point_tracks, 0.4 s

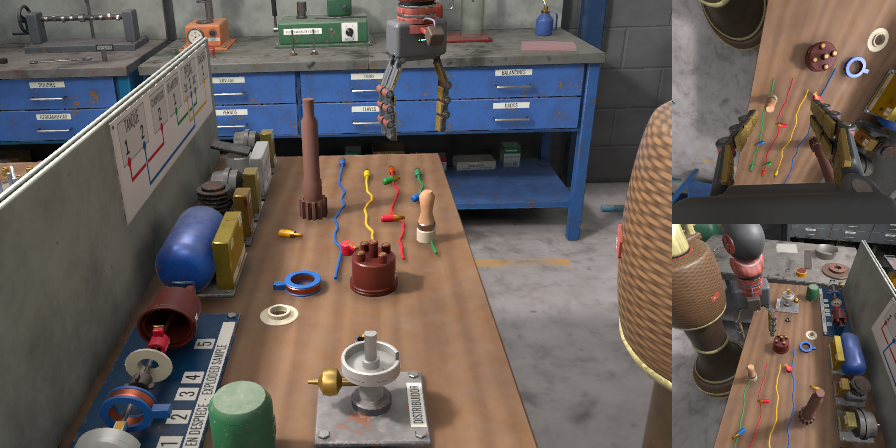R 138 -173 1197, 4 91 42, -95 16 -26, 85. Camera 1391, -3 -91 -41
0: (415.1, 54.6, 1.147)
1: (441.4, 120.3, 1.211)
2: (386.1, 127.5, 1.184)

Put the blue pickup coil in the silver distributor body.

0: (361.3, 92.5, 1.117)
1: (392.1, 164.1, 1.154)
2: (332.2, 159.9, 1.180)
